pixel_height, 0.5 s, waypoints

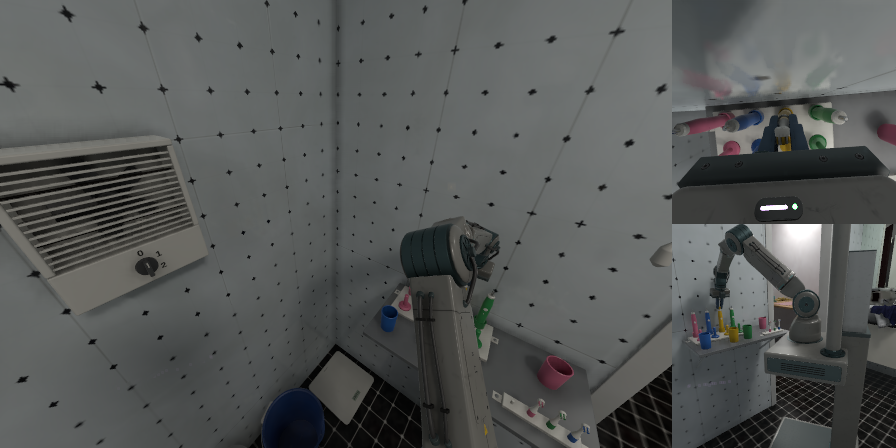R 458 553 593, 22 94 28, 78 0 -62, 14. Base. Camera 735, 0 48 88, 100 0 0

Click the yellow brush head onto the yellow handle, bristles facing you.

R466279186498500501493 B500500500
